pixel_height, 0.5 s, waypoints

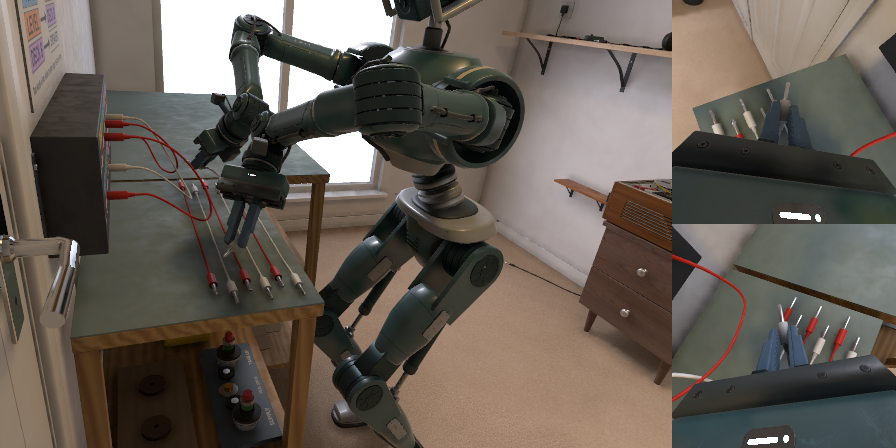R -280 362 1081, -61 71 36, 52 1 86, 12. L -126 362 712, -16 71 -69, -97 0 23, 12. Base. Camera 448, 4 41 91, 99 -11 0

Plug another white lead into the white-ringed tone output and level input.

R216129166500458500488 L247174167500541500488 B500500500
